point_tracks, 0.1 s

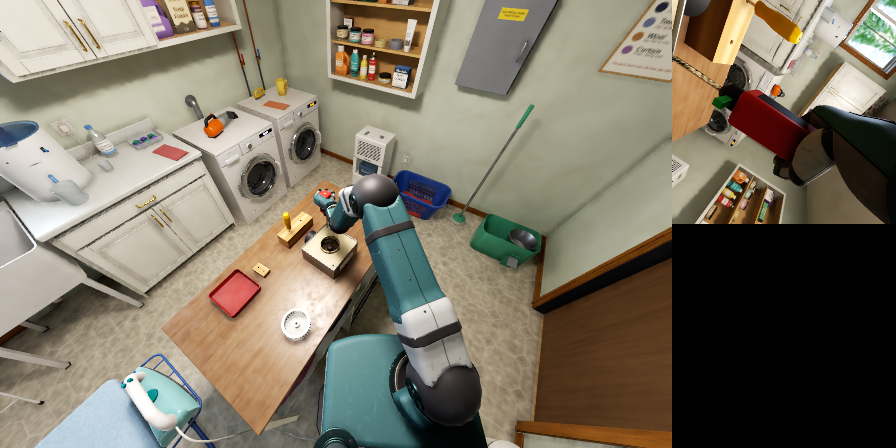R -32 -142 983, 31 -60 74, -95 -24 20, 0, tips 14 39 118, 22 48 110, 4 36 99. Base. Camera 955, 0 -63 -78
0: (317.9, 205.6, 0.894)
1: (329.9, 191.2, 0.981)
2: (325.6, 190.3, 0.985)
3: (0.014, 0.039, 0.118)
4: (0.022, 0.048, 0.110)
5: (0.004, 0.036, 0.099)
base: (0.000, 0.000, 0.000)

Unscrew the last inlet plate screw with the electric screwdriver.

0: (317.9, 206.3, 0.896)
1: (329.9, 191.7, 0.982)
2: (325.6, 190.8, 0.986)
3: (0.020, 0.069, 0.103)
4: (0.020, 0.041, 0.106)
5: (0.004, 0.027, 0.087)
